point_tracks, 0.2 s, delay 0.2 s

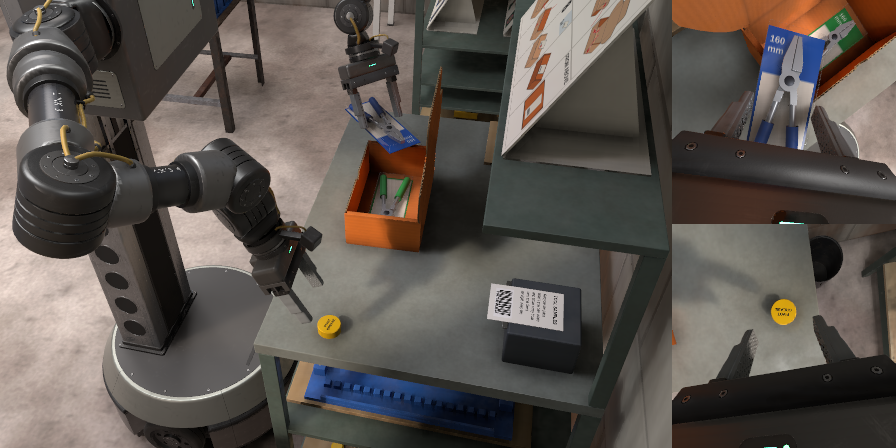R -43 120 1101, 45 72 54, -21 67 -71, 68. L 92 -221 1399, 27 93 26, -88 35 -32, 71. Base. Camera 1725, -4 -74 -67
0: (271.8, 245.2, 1.036)
1: (314.9, 277.2, 1.132)
2: (302.0, 317.5, 1.069)
10: (364.3, 58.4, 1.369)
11: (360.2, 122.5, 1.385)
12: (398.2, 109.5, 1.414)
base: (0.000, 0.000, 0.000)

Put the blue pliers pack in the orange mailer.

0: (271.9, 245.8, 1.036)
1: (315.0, 277.7, 1.132)
2: (302.1, 318.1, 1.069)
10: (384.0, 80.7, 1.307)
11: (363.0, 143.0, 1.335)
12: (404.0, 143.1, 1.330)
